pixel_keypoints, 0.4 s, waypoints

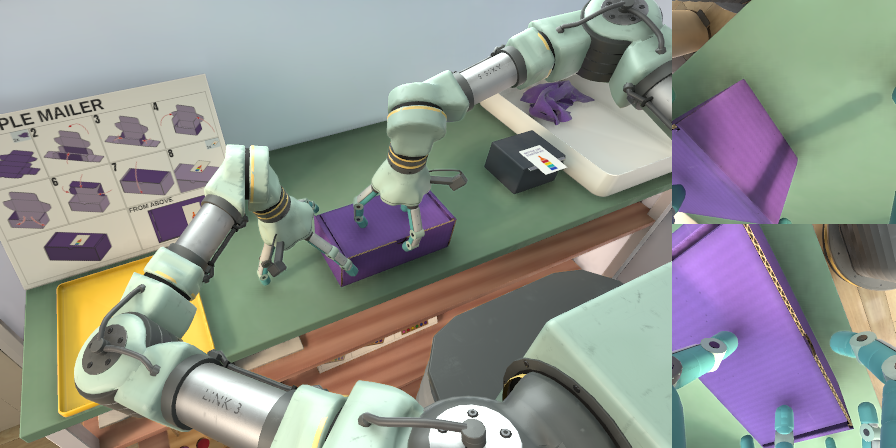R 102 -2 783, -4 63 78, -55 63 -54, 86, tips 0 -51 147, 44 26 147, -44 26 147. L -46 53 798, 34 52 78, -84 54 0, 142, tips 0 95 138, 83 -48 138, -82 -47 138. Base. Camera 665, 0 -69 -73

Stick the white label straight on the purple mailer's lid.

R592366449583423452569469465t500512499i489493499m511493499 L411480437406574444484498444t500500500i499500500m500500500 B500500500
